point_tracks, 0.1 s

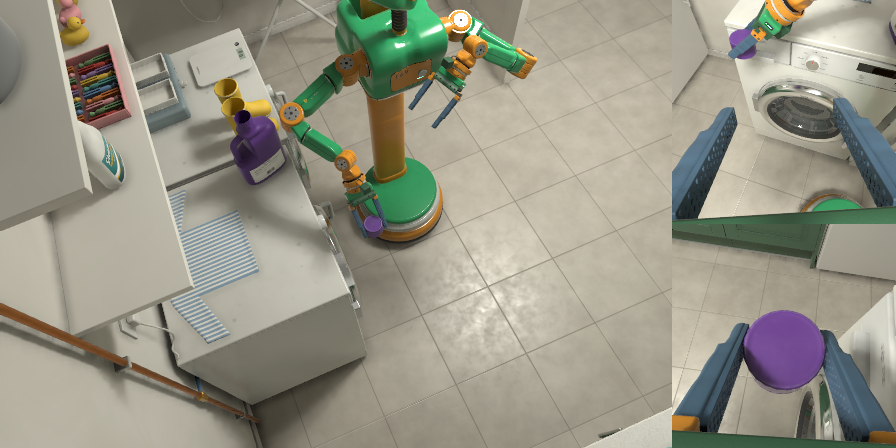R 116 14 1605, 39 86 33, -89 44 -9, 57. L 255 -316 1542, -56 75 34, -68 -66 32, 80. Camera 2366, -12 -44 -89
0: (358.6, 192.8, 1.566)
1: (384.8, 222.2, 1.609)
2: (362.3, 233.4, 1.602)
10: (449.4, 78.9, 1.501)
11: (410.5, 103.9, 1.558)
12: (435.9, 124.2, 1.526)

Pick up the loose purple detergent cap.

0: (367.4, 188.4, 1.573)
1: (395.2, 214.9, 1.619)
2: (375.4, 228.1, 1.608)
10: (463.2, 88.7, 1.507)
11: (424.3, 114.5, 1.560)
12: (450.8, 134.0, 1.527)
